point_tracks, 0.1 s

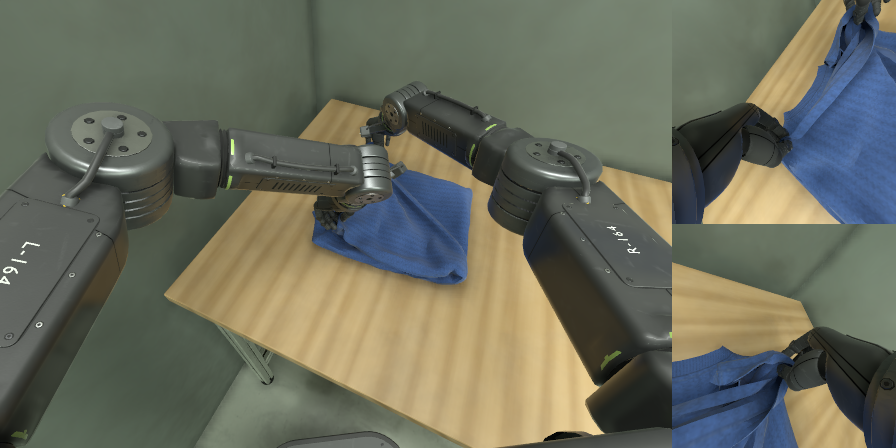R 93 -178 777, 0 62 79, -27 -76 60, 0, tips 14 44 99, 18 54 106, 3 44 103, -11 44 102, -24 46 92. L 15 -8 643, 16 65 74, 68 47 -56, 0, tips 15 -43 100, 17 -50 106, 4 -46 104, -11 -43 102, -23 -45 92. Base. Head -6 52. Camera 574, 0 -62 -79
0: (378.0, 105.4, 0.683)
1: (374.3, 152.6, 0.771)
2: (371.5, 147.5, 0.783)
3: (0.014, 0.044, 0.099)
4: (0.018, 0.054, 0.106)
5: (0.003, 0.044, 0.103)
6: (-0.011, 0.044, 0.102)
7: (-0.024, 0.046, 0.092)
10: (332.5, 173.7, 0.553)
11: (345.9, 221.3, 0.637)
12: (339.0, 216.7, 0.648)
13: (0.015, -0.043, 0.100)
14: (0.017, -0.050, 0.106)
15: (0.004, -0.046, 0.104)
16: (-0.011, -0.043, 0.102)
17: (-0.023, -0.045, 0.092)
base: (0.000, 0.000, 0.000)
head: (-0.100, 0.900)

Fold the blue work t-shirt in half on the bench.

0: (378.4, 102.8, 0.680)
1: (374.6, 150.4, 0.769)
2: (371.8, 145.3, 0.781)
3: (0.019, 0.070, 0.080)
4: (0.016, 0.026, 0.093)
5: (0.004, 0.037, 0.100)
6: (-0.011, 0.043, 0.102)
7: (-0.024, 0.045, 0.092)
10: (331.9, 171.8, 0.550)
11: (345.9, 220.1, 0.633)
12: (339.0, 215.6, 0.644)
13: (0.019, -0.070, 0.080)
14: (0.017, -0.025, 0.093)
15: (0.004, -0.038, 0.099)
head: (-0.098, 0.900)
